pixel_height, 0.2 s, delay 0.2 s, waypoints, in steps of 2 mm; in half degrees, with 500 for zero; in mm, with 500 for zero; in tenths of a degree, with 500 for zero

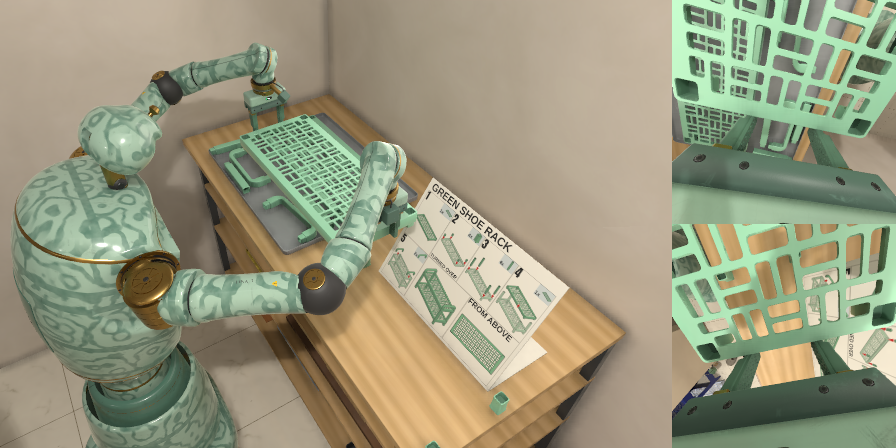R 91 805 821, 1 100 -2, 84 0 54, 70. L -205 803 1287, 0 100 2, -84 1 -54, 70. Base. Camera 1825, -1 68 73, 100 1 0

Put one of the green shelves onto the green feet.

R374234510502500501500 L269128511498499498499 B500498499
